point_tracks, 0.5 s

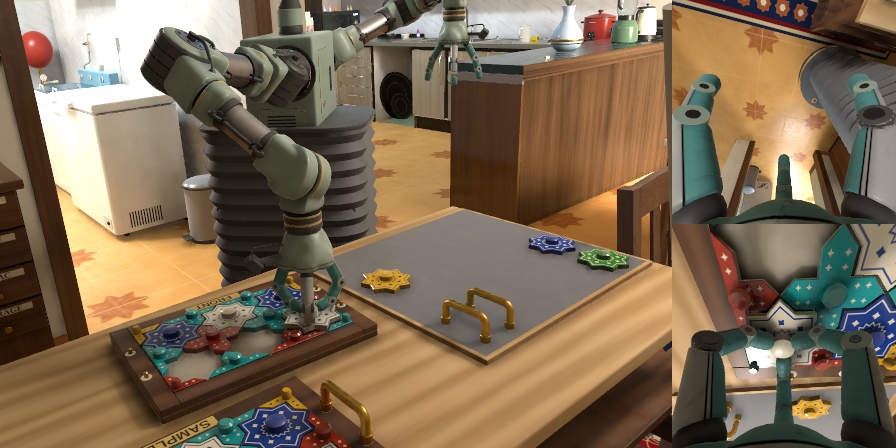R -42 148 980, 6 94 34, -3 -34 94, 20, tips 0 -20 131, 16 8 131, -15 8 131. L 329 -413 1679, 5 94 34, -16 35 -92, 142, tips 0 82 147, 71 -41 147, -71 -41 147. Base. Camera 507, -6 -94 -34
0: (304.1, 245.2, 0.939)
1: (309.5, 319.2, 0.961)
2: (309.8, 307.3, 0.999)
3: (0.000, -0.020, 0.131)
4: (0.016, 0.008, 0.131)
5: (-0.015, 0.008, 0.131)
10: (453.0, 31.1, 1.638)
11: (452.9, 79.6, 1.605)
12: (452.0, 72.6, 1.754)
13: (0.000, 0.082, 0.147)
14: (0.071, -0.041, 0.147)
15: (-0.071, -0.041, 0.147)
base: (0.000, 0.000, 0.000)

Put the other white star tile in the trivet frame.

0: (304.9, 251.2, 0.943)
1: (310.4, 322.4, 0.972)
2: (310.4, 314.7, 0.996)
3: (0.000, -0.015, 0.128)
4: (0.009, 0.005, 0.127)
5: (-0.007, 0.004, 0.127)
10: (453.1, 31.1, 1.638)
11: (453.0, 79.6, 1.604)
12: (452.0, 72.6, 1.754)
